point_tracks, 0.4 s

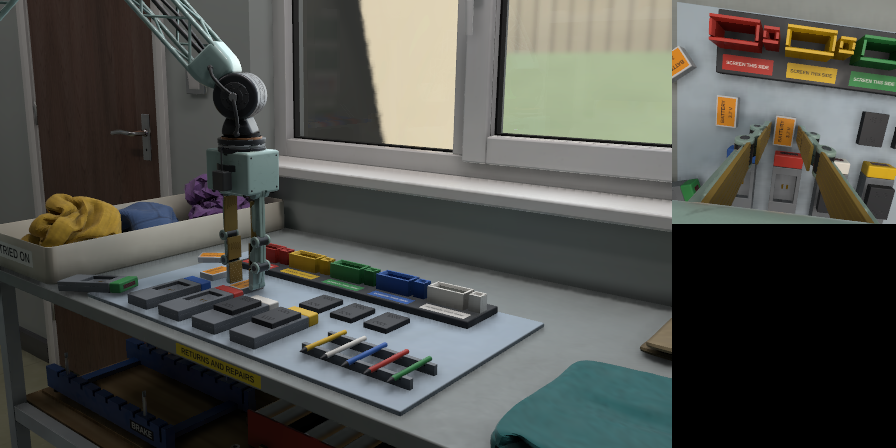R -176 95 1387, 0 98 22, 75 15 -64, 52. Base. Camera 439, 0 -98 -22
0: (242.7, 211.2, 1.361)
1: (232.2, 268.4, 1.410)
2: (257.0, 275.5, 1.364)
base: (0.000, 0.000, 0.000)

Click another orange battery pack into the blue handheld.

0: (242.5, 212.4, 1.361)
1: (236.4, 270.8, 1.402)
2: (252.2, 275.3, 1.373)
